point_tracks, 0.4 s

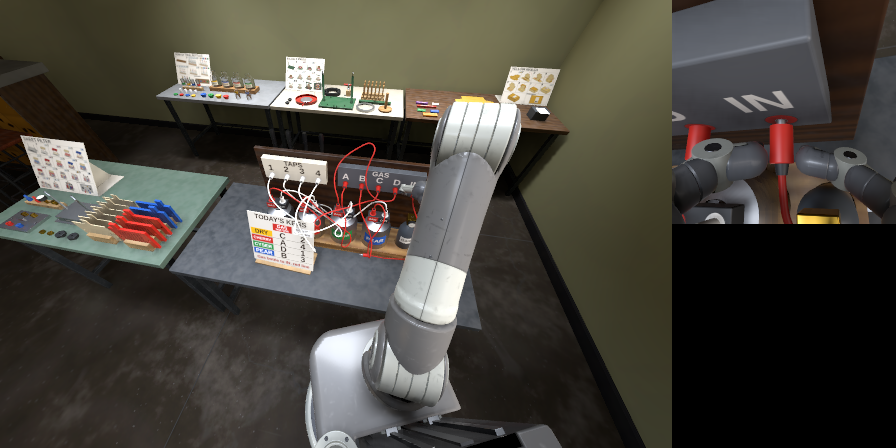R 335 -122 978, -10 -4 99, 92 37 10, 19, tips 0 -24 158, 30 95 176, 0 19 160, -30 105 172. Base. Camera 1729, 0 -64 -77
0: (425.4, 192.3, 0.858)
1: (407.8, 193.3, 0.976)
2: (415.7, 196.8, 0.980)
3: (0.000, -0.024, 0.158)
4: (0.030, 0.095, 0.176)
5: (0.000, 0.019, 0.160)
6: (-0.030, 0.105, 0.172)
base: (0.000, 0.000, 0.000)

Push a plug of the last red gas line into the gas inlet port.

0: (425.2, 194.3, 0.856)
1: (407.5, 195.0, 0.974)
2: (415.5, 198.5, 0.978)
3: (0.000, -0.023, 0.157)
4: (0.030, 0.122, 0.160)
5: (0.000, 0.020, 0.160)
6: (-0.030, 0.122, 0.159)
